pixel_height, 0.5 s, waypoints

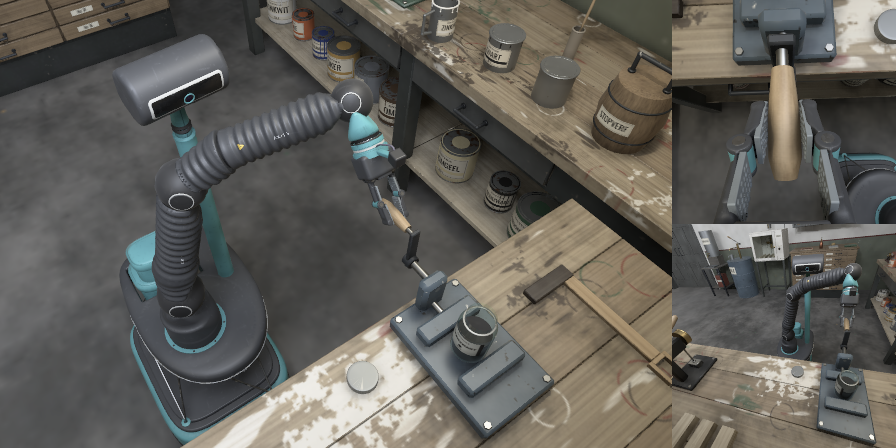R 113 807 655, 36 77 -53, -83 0 -56, 24. Camera 990, 0 79 62, 100 0 0

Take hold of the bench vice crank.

R375226172499500500490
